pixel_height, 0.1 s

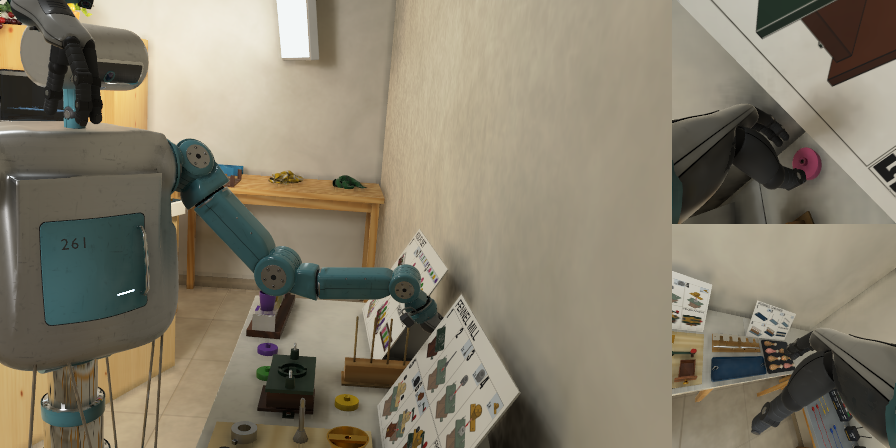R -323 51 784, 0 100 0, 71 0 -71, 96, tips 15 -12 123, 21 106 124, 4 106 125. L 282 599 1282, 0 100 1, -100 0 0, 51, tips 16 -14 125, 21 -80 125, 5 -79 125. Base. Camera 662, 1 21 98, 100 -7 0

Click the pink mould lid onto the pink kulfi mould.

L444374060500500500501t500501500m500500500 B500500500
